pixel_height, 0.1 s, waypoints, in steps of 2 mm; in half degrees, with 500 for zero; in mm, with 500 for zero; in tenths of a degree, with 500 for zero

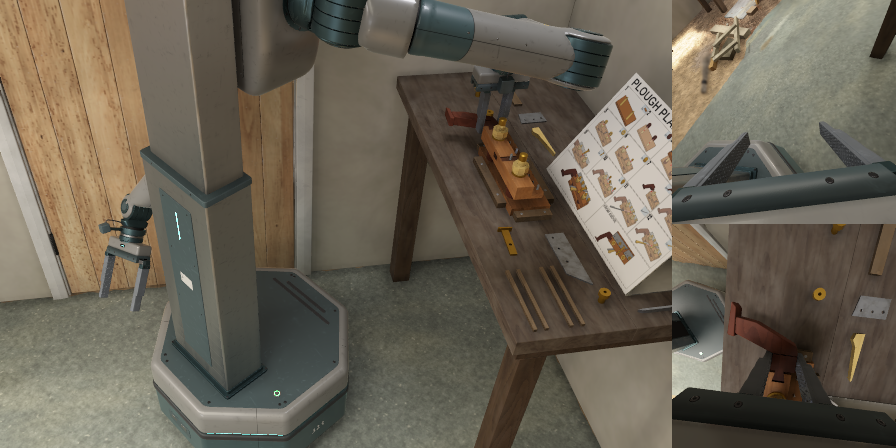R 419 977 1447, 0 100 0, 99 0 17, 41. L -543 1454 1263, -18 77 -61, -79 26 56, 128. Base. Camera 1845, 2 67 74, 100 -3 0

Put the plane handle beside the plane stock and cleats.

R489126433500500501510 L119299196500500500500 B500500500
